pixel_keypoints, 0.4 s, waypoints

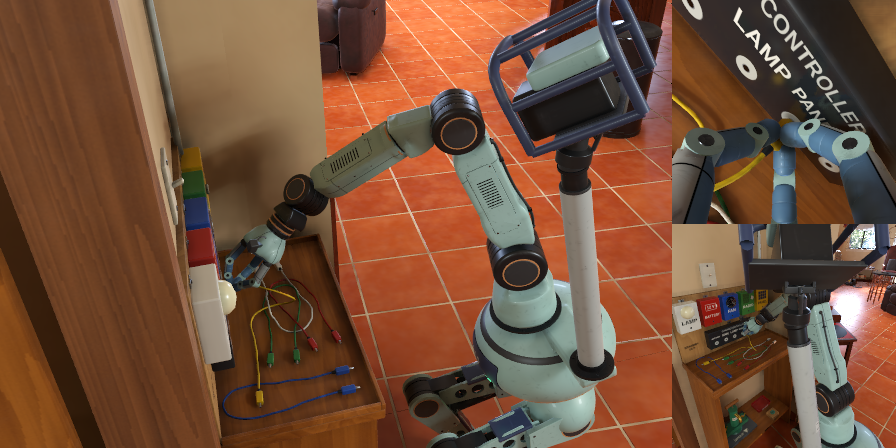R -224 128 1420, -64 75 15, -54 -58 61, 5, tips 0 -12 145, 5 2 144, -12 7 145. Base. Camera 966, -5 -83 -55

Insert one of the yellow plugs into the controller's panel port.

R431526500399591502395584499t500502498i500500499m503497498 B500501500
